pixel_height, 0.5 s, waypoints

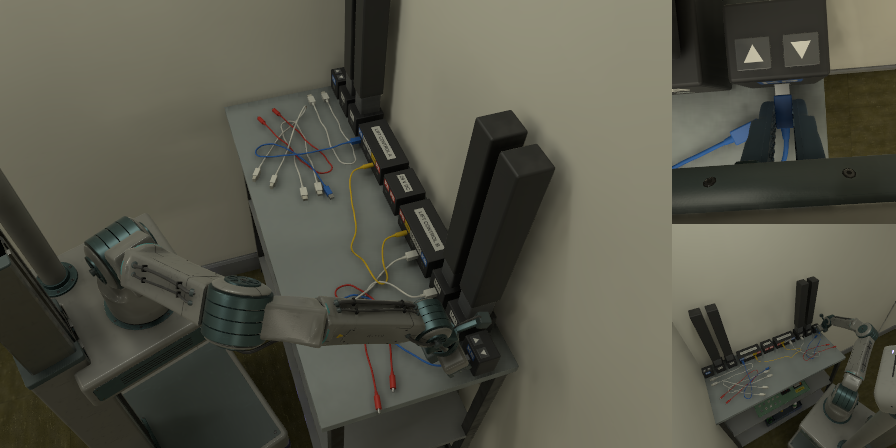R 253 1128 541, 40 91 13, 31 0 -95, 14. Base. Camera 1168, 0 78 62, 100 0 0

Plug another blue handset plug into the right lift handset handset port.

R460356039500500500486 B500500500
